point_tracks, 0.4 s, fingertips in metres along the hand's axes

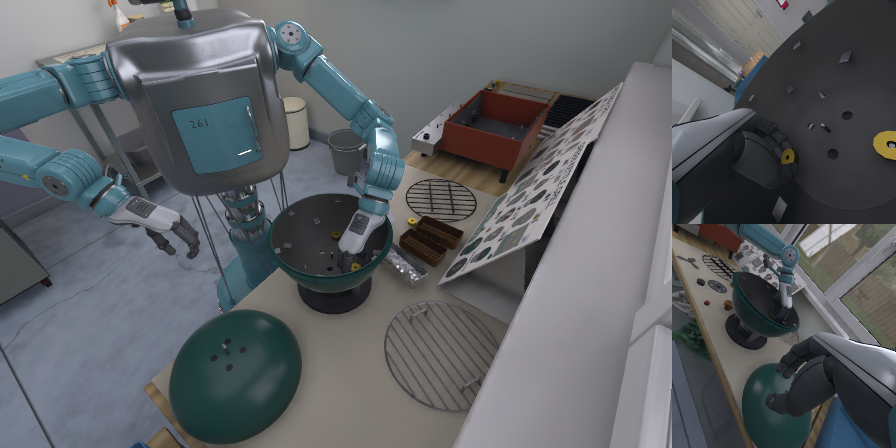R -314 53 683, 15 73 66, 97 3 -25, 33, tips 15 23 124, 23 71 125, 7 71 125. L 45 95 759, 11 75 65, 59 -58 56, 17, tips 15 -33 123, 23 -65 125, 6 -64 124. Base. Camera 1492, -5 -73 -68
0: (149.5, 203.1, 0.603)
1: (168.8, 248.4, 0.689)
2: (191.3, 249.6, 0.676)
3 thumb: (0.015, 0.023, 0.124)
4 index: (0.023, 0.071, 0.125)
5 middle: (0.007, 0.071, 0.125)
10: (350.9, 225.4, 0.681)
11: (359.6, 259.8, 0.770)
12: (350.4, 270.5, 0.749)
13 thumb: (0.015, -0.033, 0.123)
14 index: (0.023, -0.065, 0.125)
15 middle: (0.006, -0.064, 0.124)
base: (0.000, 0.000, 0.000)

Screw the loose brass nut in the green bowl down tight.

0: (149.6, 203.1, 0.603)
1: (168.9, 248.3, 0.689)
2: (191.2, 249.5, 0.676)
10: (350.6, 225.6, 0.680)
11: (358.8, 263.4, 0.762)
12: (350.3, 267.3, 0.756)
13 thumb: (0.016, -0.047, 0.118)
14 index: (0.023, -0.056, 0.123)
15 middle: (0.006, -0.058, 0.122)
